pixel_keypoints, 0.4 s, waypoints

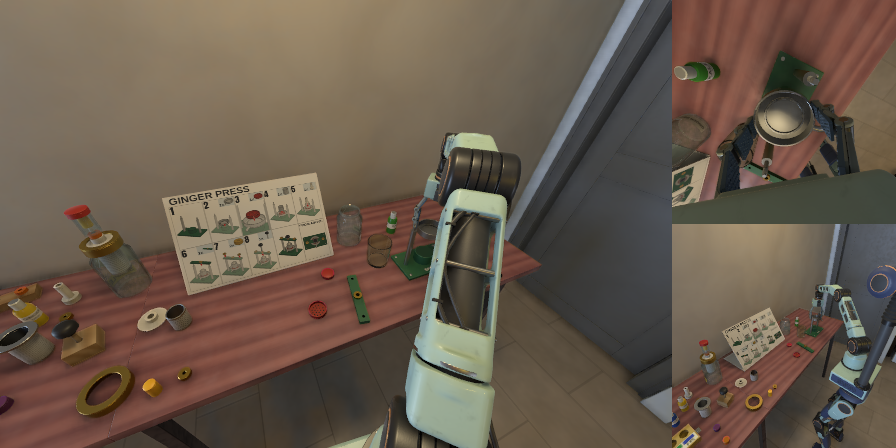R 327 12 825, 0 80 60, 88 29 -39, 91. Base. Camera 1574, 0 -80 -60

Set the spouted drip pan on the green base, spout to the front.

R598484551576519544604532550
